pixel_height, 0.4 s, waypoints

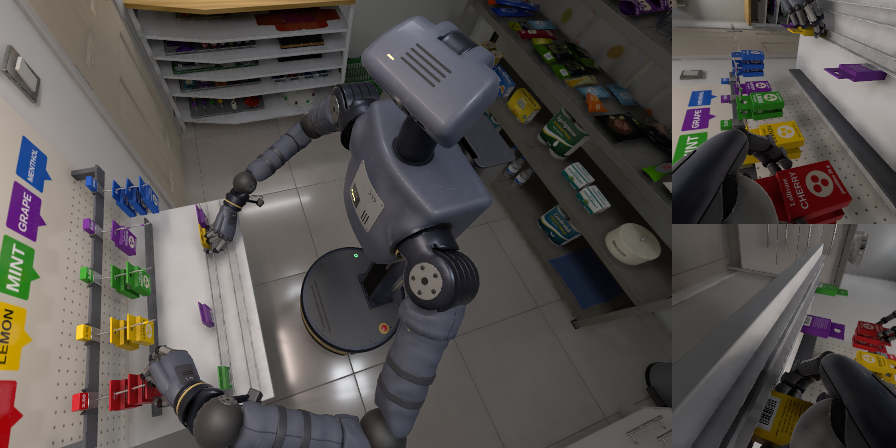R -326 916 412, -80 53 -28, 33 1 -94, 50, tips 15 12 125, 24 78 126, 6 77 126, -10 40 66, -21 40 60. L -293 717 9, -72 65 -22, 30 1 -95, 52, tips 15 -12 124, 24 -80 125, 7 -80 126, -10 -42 56, -22 -42 51. Base. Camera 948, 8 88 47, 100 -9 0

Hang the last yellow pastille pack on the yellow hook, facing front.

R207240032500500500484t501507499i500496499m500495499r500500499l501500499 L164378234500500500523t500511500i500488500m500488500r500501508l501503506 B500500500
